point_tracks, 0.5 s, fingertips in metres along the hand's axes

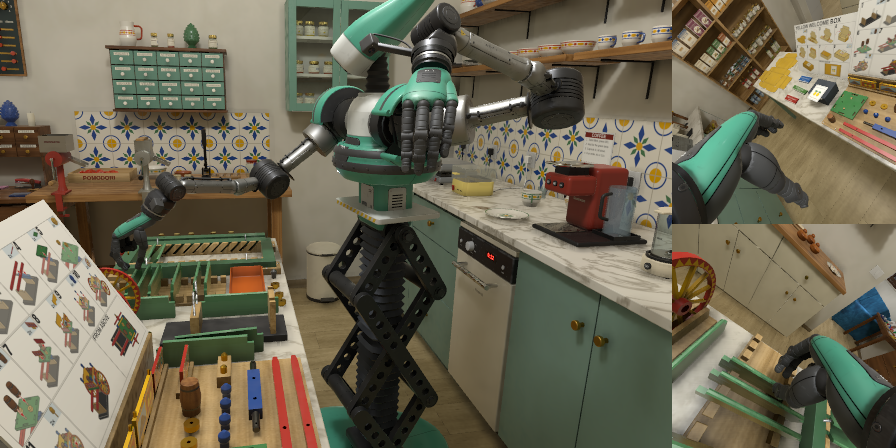R -515 102 1209, -2 97 24, -98 3 -19, 13, tips 15 33 125, 24 61 126, 7 60 125, -10 40 66, -21 39 60. L 115 -95 710, -3 97 25, 21 -24 95, 96, tips 15 12 123, 21 -106 124, 4 -106 125, -13 -107 122, -28 -104 102. Base. Camera 1366, 2 -97 -25
0: (126.5, 217.3, 1.180)
1: (137.6, 263.3, 1.212)
2: (123.7, 264.0, 1.206)
3 thumb: (0.015, 0.033, 0.125)
4 index: (0.024, 0.061, 0.126)
5 middle: (0.007, 0.060, 0.125)
6 ring: (-0.010, 0.040, 0.066)
7 little: (-0.021, 0.039, 0.060)
10: (418.3, 73.7, 0.680)
11: (414.5, 154.4, 0.765)
12: (410.1, 163.3, 0.655)
13 thumb: (0.015, 0.012, 0.123)
14 index: (0.021, -0.106, 0.124)
15 middle: (0.004, -0.106, 0.125)
16 ring: (-0.013, -0.107, 0.122)
17 little: (-0.028, -0.104, 0.102)
base: (0.000, 0.000, 0.000)

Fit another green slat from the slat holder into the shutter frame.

0: (126.9, 224.1, 1.184)
1: (137.9, 269.8, 1.216)
2: (124.1, 270.4, 1.209)
4 index: (0.024, 0.062, 0.126)
10: (418.2, 73.9, 0.679)
11: (414.4, 154.6, 0.765)
12: (409.9, 163.5, 0.655)
